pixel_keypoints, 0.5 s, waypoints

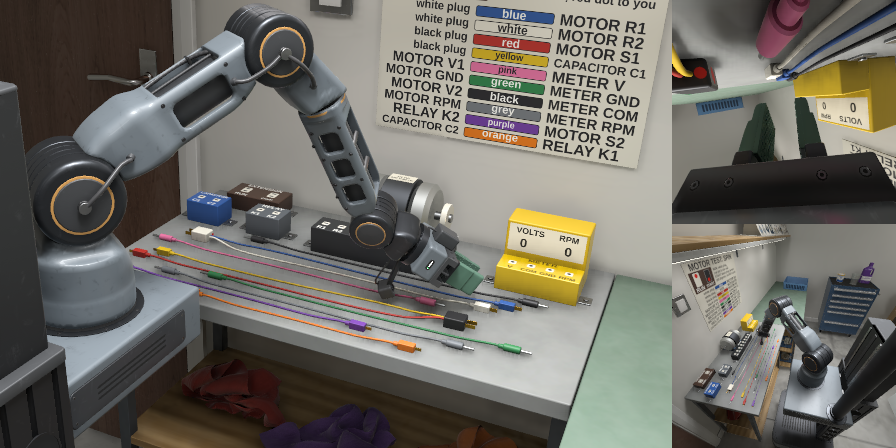R 214 86 1372, 83 50 25, -3 -41 91, 25. Base. Camera 1492, 3 -91 -41

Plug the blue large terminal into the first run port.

R605540508666603509661582509 B500500500
